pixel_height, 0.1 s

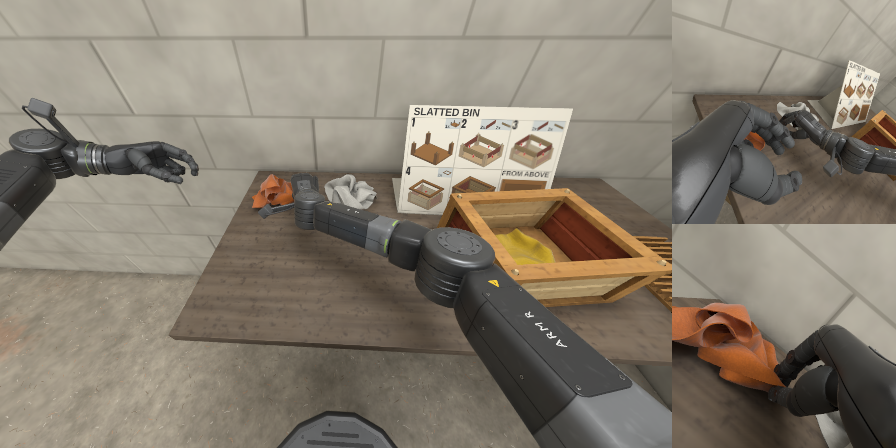R -116 439 571, -12 83 55, -16 -56 81, 0, tips 16 36 126, 23 49 125, 9 51 127, -10 40 62, -21 40 56. L -337 268 430, 86 41 -31, -34 0 -94, 27, tips 15 -26 125, 24 -68 125, 6 -68 125, -10 -40 66, -21 -39 60. Base. Head 3 35. Camera 468, 0 71 71, 100 1 0

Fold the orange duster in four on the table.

R299194029t502526490i497489495m496486492r500500497l500500499 L183172200t500500500i500500501m500500500r500499500l500500500 B500500500 E501500
